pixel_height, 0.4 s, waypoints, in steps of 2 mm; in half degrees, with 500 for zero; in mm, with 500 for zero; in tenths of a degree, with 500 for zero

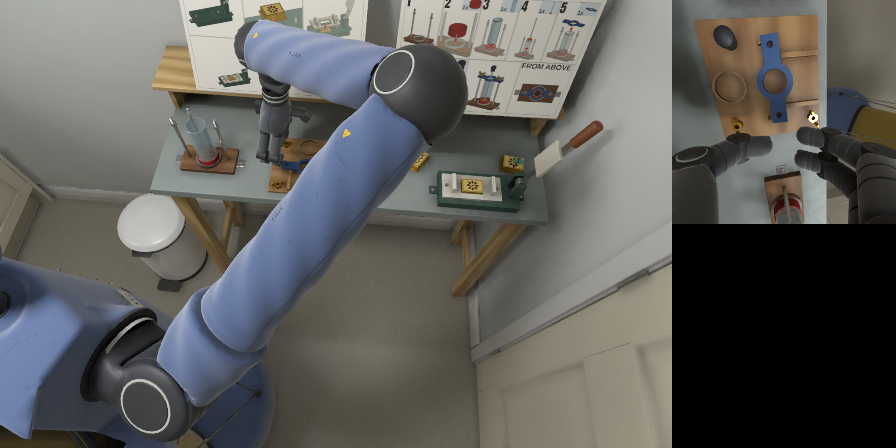R -145 954 676, -8 99 -12, -25 -13 -96, 26, tips 0 -25 159, 15 23 160, -15 24 160. Base. Camera 1856, 1 90 44, 100 -1 0

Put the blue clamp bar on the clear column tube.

R288158435499479501499t500500500i500500500m500500500 B500500500
